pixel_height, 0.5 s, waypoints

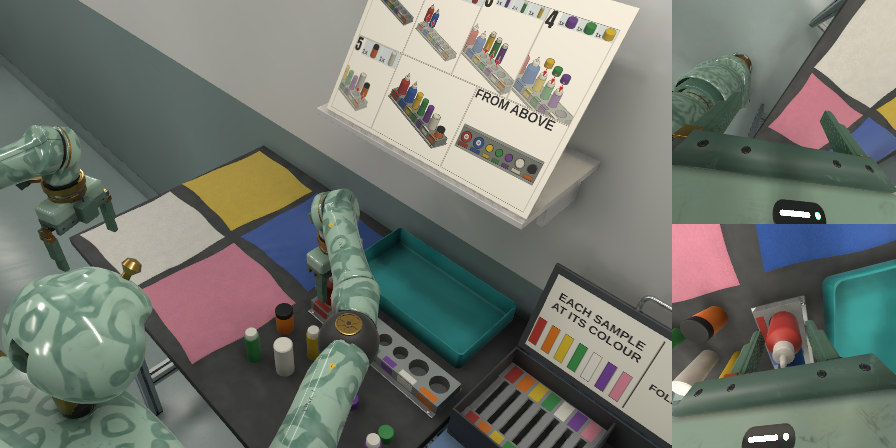R -1 897 821, -1 100 0, 74 1 68, 58. L -461 740 787, 1 100 -1, 47 0 88, 110. Base. Camera 962, 0 66 75, 100 0 0

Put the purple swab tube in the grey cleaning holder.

R334262148500500500500 L087243221
